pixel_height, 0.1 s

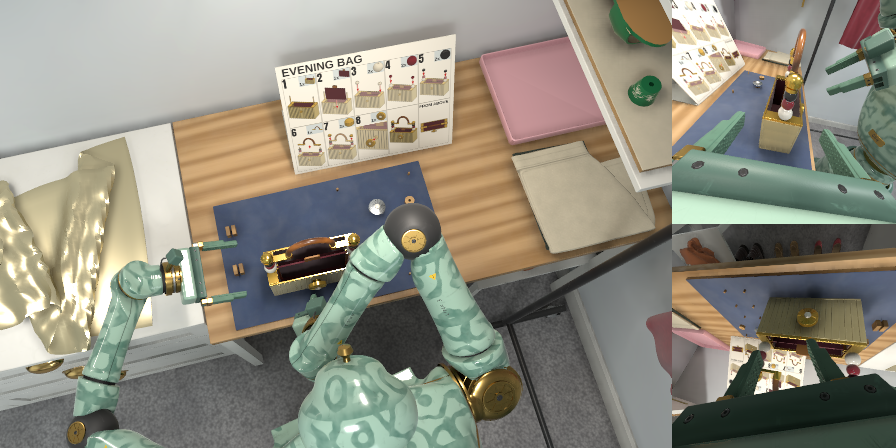R -10 1204 240, 12 73 67, -91 35 -22, 62. L -214 1219 301, 92 32 22, 23 0 -97, 104. Base. Camera 1386, 0 95 31, 100 0 0

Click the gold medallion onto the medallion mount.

done
